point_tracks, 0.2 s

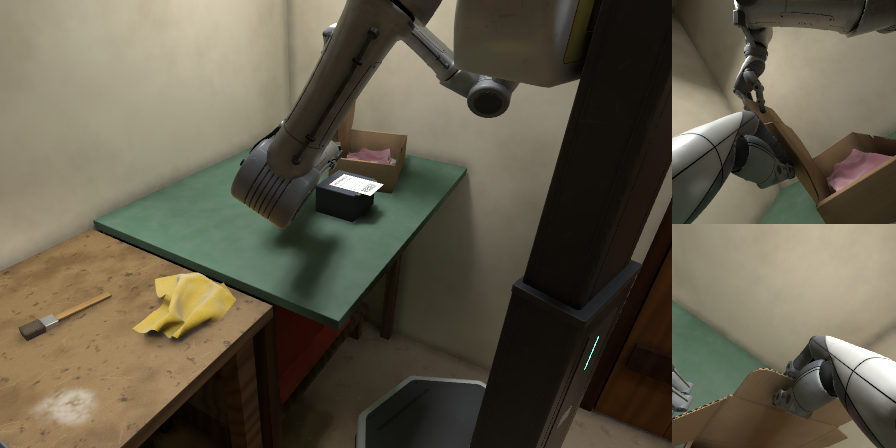R -7 -416 1206, -16 81 56, -85 -40 35, 0, tips 17 40 134, 24 52 135, 6 57 136, -12 62 133. L -19 -242 1179, 16 22 96, -19 96 -19, 0, tips 17 -44 135, 20 -55 136, 7 -47 73, -11 -45 64. Base. Camera 1350, 3 -87 -50
0: (339.7, 20.2, 1.139)
1: (335.6, 68.9, 1.203)
2: (329.3, 66.8, 1.210)
3: (0.017, 0.040, 0.134)
4: (0.024, 0.052, 0.135)
5: (0.006, 0.057, 0.136)
6: (-0.012, 0.062, 0.133)
10: (318.8, 109.5, 1.063)
11: (326.9, 134.3, 1.177)
12: (328.4, 127.3, 1.181)
13: (0.017, -0.044, 0.135)
14: (0.020, -0.055, 0.136)
15: (0.007, -0.047, 0.073)
16: (-0.011, -0.045, 0.064)
base: (0.000, 0.000, 0.000)

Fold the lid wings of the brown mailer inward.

0: (338.9, 21.1, 1.138)
1: (334.6, 69.7, 1.203)
2: (328.5, 67.4, 1.211)
3: (0.018, 0.077, 0.116)
4: (0.021, 0.039, 0.129)
5: (0.005, 0.047, 0.131)
6: (-0.011, 0.047, 0.125)
10: (319.1, 109.7, 1.064)
11: (327.7, 134.6, 1.178)
12: (329.3, 127.5, 1.182)
13: (0.020, -0.068, 0.125)
14: (0.023, -0.032, 0.126)
15: (0.007, -0.047, 0.072)
